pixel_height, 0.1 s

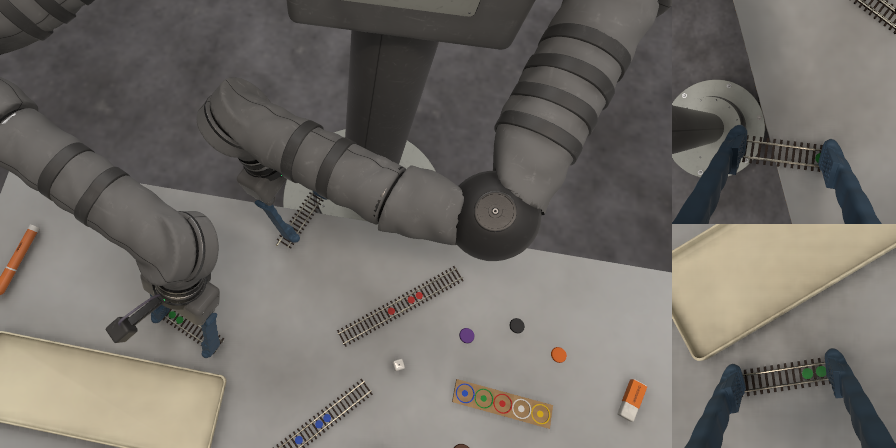R -230 807 65, -19 93 -30, -84 0 54, 84. L -46 807 259, 30 93 -20, -56 0 -83, 76. Camera 838, 1 96 28, 100 -1 0

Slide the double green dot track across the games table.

R186329017500499500500 L305206045499522499468
